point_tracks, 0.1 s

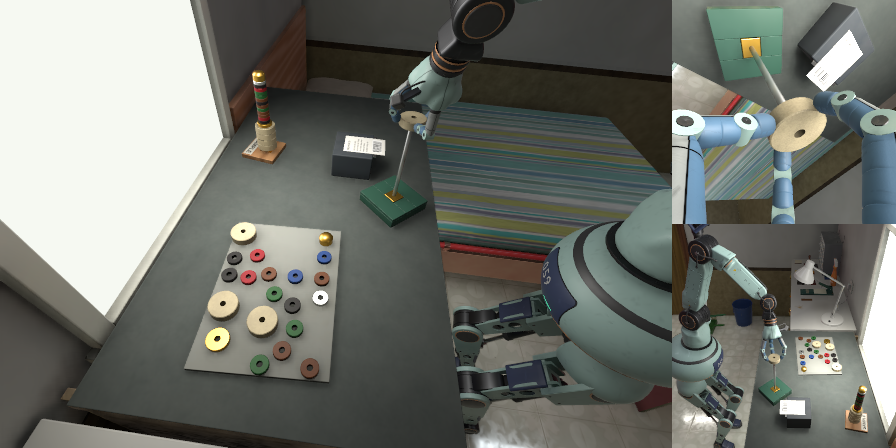R 163 -207 644, -9 33 94, -8 -94 32, 44, tips 0 -16 133, 34 17 148, -32 17 148. Base. Camera 573, 5 -67 -74
0: (438.2, 77.1, 0.531)
1: (417.2, 135.4, 0.633)
2: (412.1, 108.9, 0.654)
3: (0.000, -0.016, 0.133)
4: (0.034, 0.017, 0.148)
5: (-0.032, 0.017, 0.148)
base: (0.000, 0.000, 0.000)

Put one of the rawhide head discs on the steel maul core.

0: (435.3, 87.0, 0.544)
1: (414.5, 139.5, 0.648)
2: (410.8, 119.4, 0.664)
3: (0.000, -0.016, 0.132)
4: (0.022, 0.015, 0.146)
5: (-0.020, 0.014, 0.146)
